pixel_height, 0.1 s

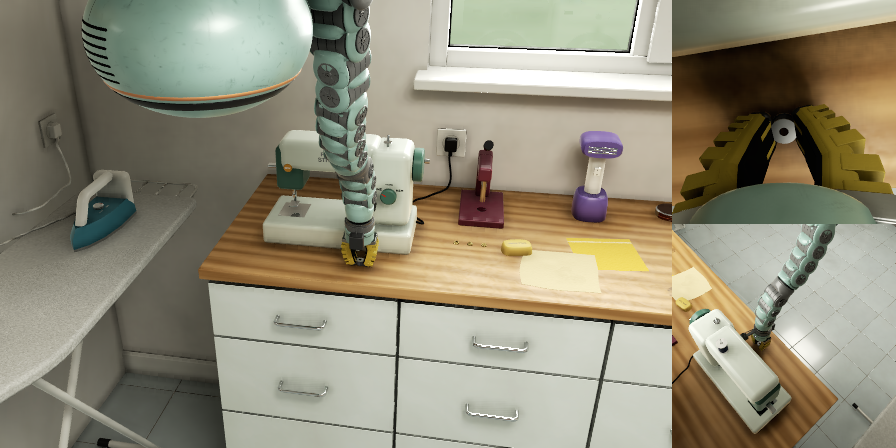R 49 848 1466, 2 99 15, 98 1 -19, 15. Camera 866, 0 46 89, 100 1 0

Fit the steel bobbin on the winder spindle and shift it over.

R360249041500500500496
